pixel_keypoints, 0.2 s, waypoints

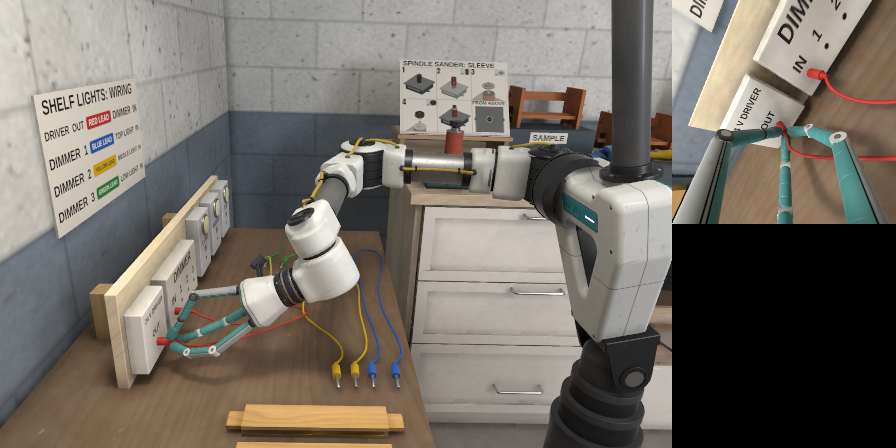R -269 195 818, -89 42 14, 45 84 32, 6, tips 0 -9 198, 8 7 200, -5 6 200. Base. Camera 529, 3 -94 -35

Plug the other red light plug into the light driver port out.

R404628502339662503345677501t500505498i488491495m511491495 B500500500
